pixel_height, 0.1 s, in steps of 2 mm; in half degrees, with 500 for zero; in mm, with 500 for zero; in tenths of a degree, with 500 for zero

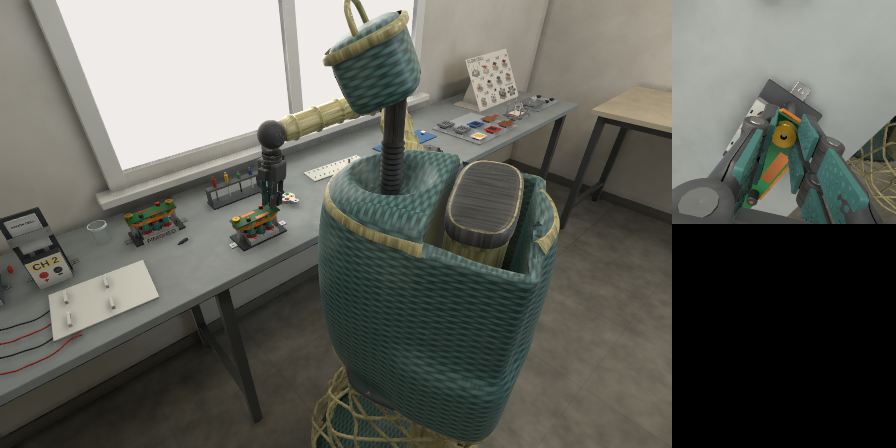R -235 675 1106, -12 99 -2, 83 9 -56, 22. Base. Camera 1637, -2 58 82, 100 3 0

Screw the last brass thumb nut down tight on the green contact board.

R271199481500501500478 B500500500
